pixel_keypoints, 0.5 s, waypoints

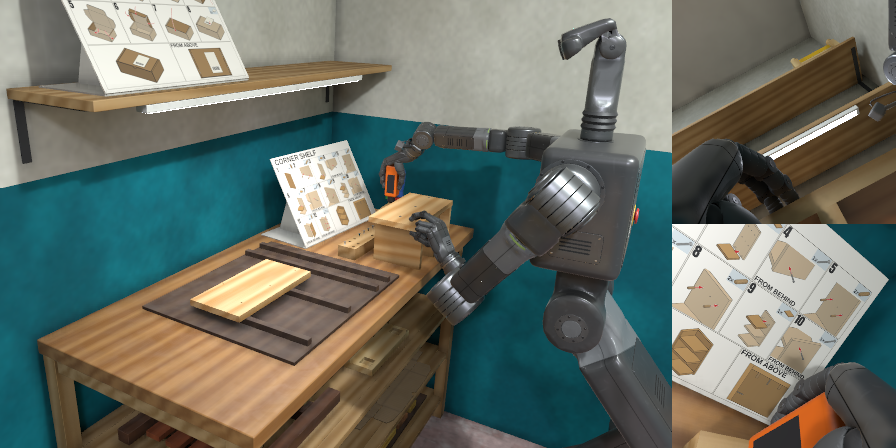R 187 -131 1969, -7 93 37, -69 -31 65, 35, tips 1 22 122, 22 69 125, 6 75 126, -13 69 122, -28 88 110. L 222 6 1630, -74 -27 62, -4 94 35, 27, tips 15 -26 124, 24 -67 126, 6 -68 125, -10 -40 66, -22 -39 60. Base. Camera 689, 3 -94 -34

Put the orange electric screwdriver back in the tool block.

R557391499561445498547437501t500499500i500501500m500503500r500503500l500502499 L614519500576511499578492501t500499500i500500500m500500500r500500500l500500500 B500500500
